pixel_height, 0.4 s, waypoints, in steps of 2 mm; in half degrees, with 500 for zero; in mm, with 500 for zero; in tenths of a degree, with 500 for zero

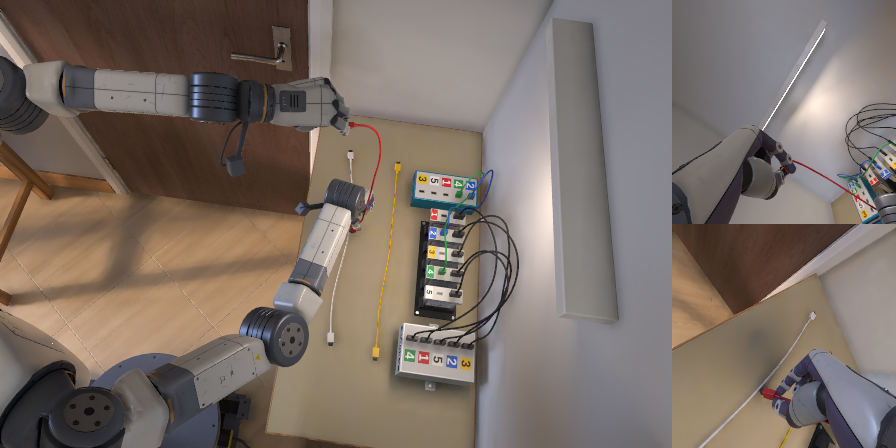R 101 1162 516, 29 91 -30, 1 31 95, 0, tips 15 35 124, 17 55 126, 6 43 75, -10 40 67, -22 39 60. L 41 727 501, 57 77 28, -82 55 16, 0, tips 5 -48 120, 23 -48 123, 7 -45 62, -10 -43 56, -22 -42 51. Base. Camera 2000, 4 91 40, 100 -4 0

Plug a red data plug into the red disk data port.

R357221420t500508501i500498499m500500500r500500500l500500499 L341125637t512491496i496512494m500500500r500500500l500500500 B500500500
